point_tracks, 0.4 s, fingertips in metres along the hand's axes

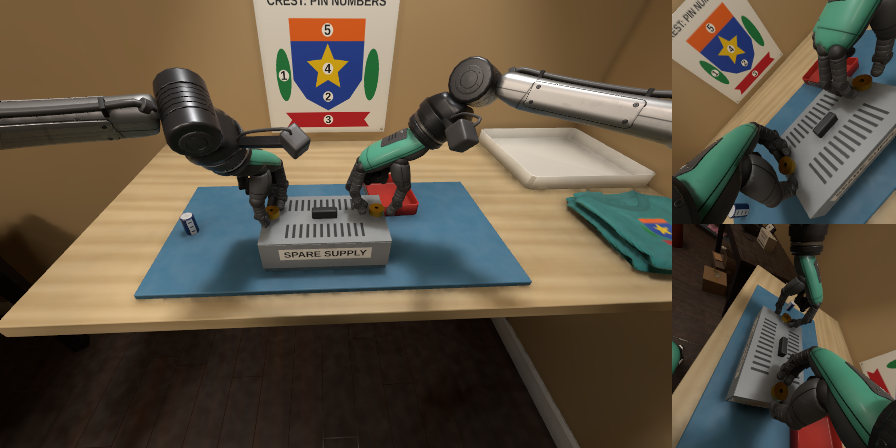R 70 -30 483, 1 76 65, -97 -15 19, 32, tips 16 24 125, 24 71 126, 6 71 126, -10 41 61, -22 40 55. L -110 -22 476, -1 77 64, -20 63 -75, 32, tips 15 -23 124, 23 -70 125, 6 -70 125, -10 -41 61, -22 -40 55. Base. Head -3 33. Camera 393, 1 -76 -65
0: (383.1, 138.4, 0.405)
1: (391.5, 207.4, 0.478)
2: (361.0, 203.3, 0.488)
3 thumb: (0.016, 0.024, 0.125)
4 index: (0.024, 0.071, 0.126)
5 middle: (0.006, 0.071, 0.126)
6 ring: (-0.010, 0.041, 0.061)
7 little: (-0.022, 0.040, 0.055)
10: (258.2, 142.6, 0.398)
11: (263.8, 219.6, 0.456)
12: (275.4, 201.4, 0.495)
13 thumb: (0.015, -0.023, 0.124)
14 index: (0.023, -0.070, 0.125)
15 middle: (0.006, -0.070, 0.125)
16 ring: (-0.010, -0.041, 0.061)
17 little: (-0.022, -0.040, 0.055)
base: (0.000, 0.000, 0.000)
head: (-0.051, 0.568)

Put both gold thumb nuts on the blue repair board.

0: (383.2, 137.8, 0.405)
1: (386.4, 212.7, 0.467)
2: (366.3, 197.6, 0.500)
3 thumb: (0.015, 0.023, 0.125)
4 index: (0.023, 0.071, 0.126)
6 ring: (-0.010, 0.041, 0.064)
7 little: (-0.021, 0.039, 0.058)
10: (257.2, 141.0, 0.397)
11: (255.3, 214.1, 0.464)
12: (283.6, 202.9, 0.487)
15 middle: (0.007, -0.070, 0.125)
16 ring: (-0.010, -0.041, 0.065)
17 little: (-0.021, -0.039, 0.060)
